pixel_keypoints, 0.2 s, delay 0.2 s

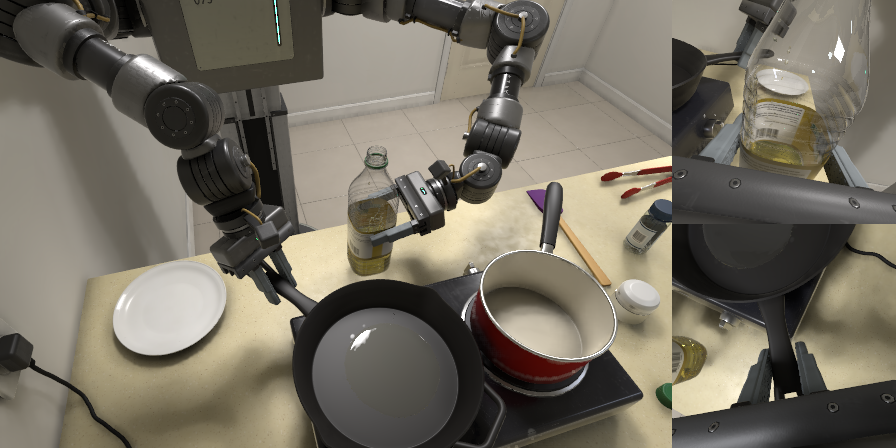R -86 100 628, 34 81 48, -61 58 -54, 27. L 60 -4 729, -93 37 2, -27 -71 65, 77. Camera 656, -1 -68 -73

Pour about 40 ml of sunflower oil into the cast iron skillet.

R410502500451584495437606505 L593464510525476506540527514
